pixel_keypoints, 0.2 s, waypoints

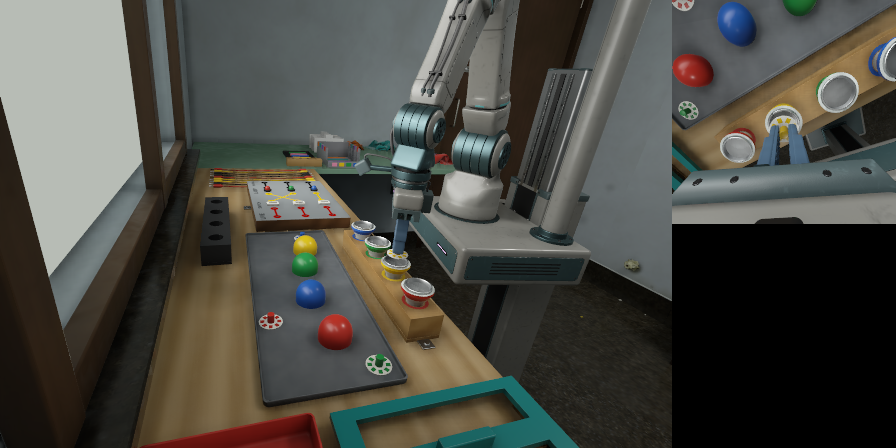R 121 41 684, -8 92 39, 16 -38 91, 11. Camera 408, 8 -92 -39

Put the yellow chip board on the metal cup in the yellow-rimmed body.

R571443501561535505561527497
